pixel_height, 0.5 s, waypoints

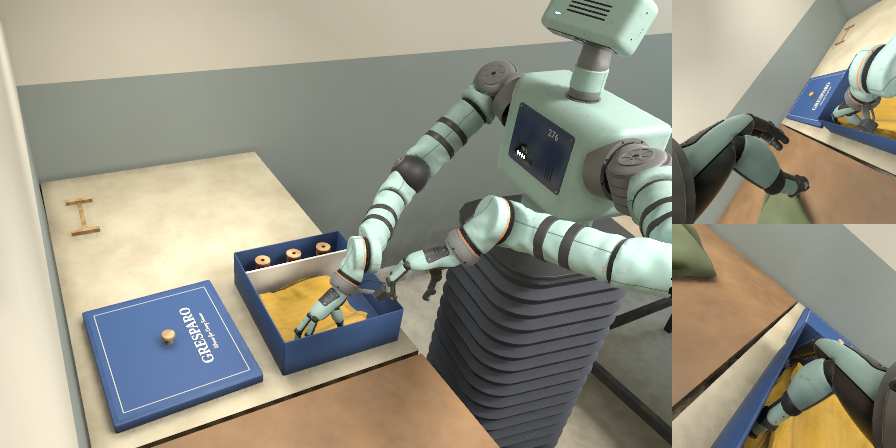R 46 874 880, 6 98 -16, -89 -3 -46, 81, tips 13 -10 103, 18 89 104, 3 90 105. L 186 651 784, -14 99 -1, 98 14 12, 49, tips 12 -9 105, 18 -70 105, 3 -70 105. Base. Camera 923, 5 55 83, 100 -8 0

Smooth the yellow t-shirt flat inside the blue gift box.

R322342045498502498500t500500500i500500500m500500500 L409292272500500500501t500500500i500500500
